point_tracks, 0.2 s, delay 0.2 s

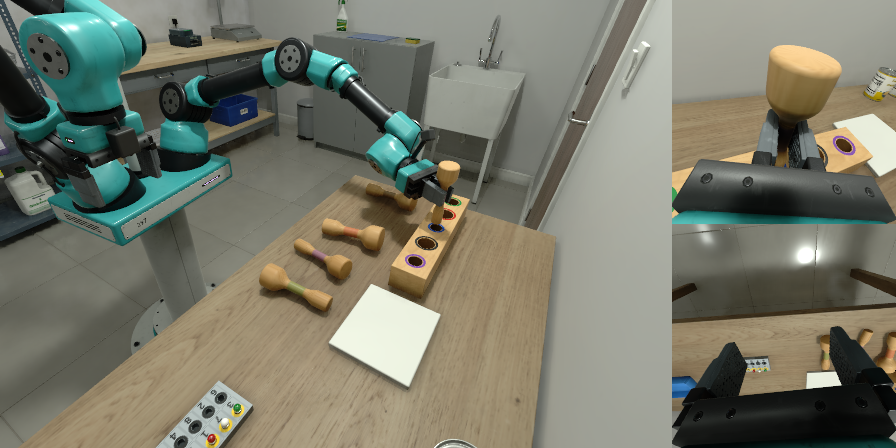R -341 -67 542, -4 81 59, 42 -52 74, 94. L 237 -64 749, 59 57 -57, -81 36 -47, 15. Camera 524, 4 -81 -59
0: (93.5, 104.9, 0.472)
1: (87.7, 197.4, 0.500)
2: (151.6, 166.9, 0.584)
10: (403.8, 168.3, 0.818)
11: (436.7, 196.8, 0.741)
12: (447.1, 191.7, 0.758)

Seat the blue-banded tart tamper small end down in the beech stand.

0: (93.6, 104.9, 0.472)
1: (87.8, 197.4, 0.500)
2: (151.7, 166.9, 0.584)
10: (403.0, 171.3, 0.819)
11: (440.0, 197.7, 0.747)
12: (445.6, 194.9, 0.758)
